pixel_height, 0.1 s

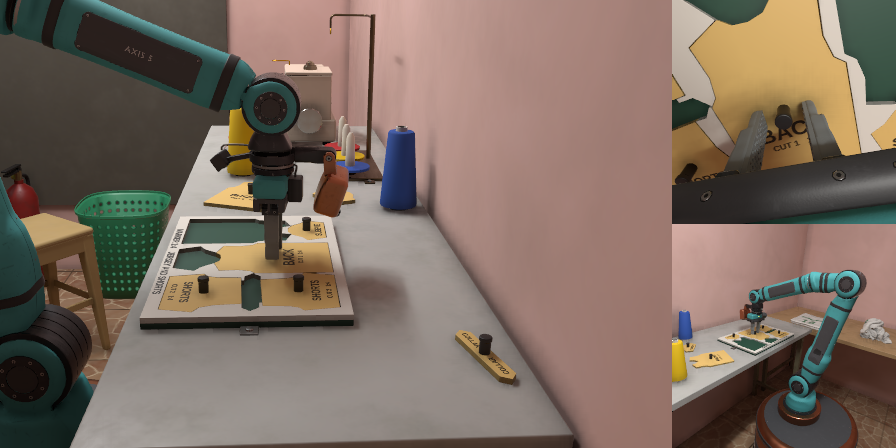R -90 395 1070, 0 100 0, 3 0 100, 36. Camera 430, 1 32 95, 100 -2 0

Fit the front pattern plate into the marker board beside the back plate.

R270218072500501500500
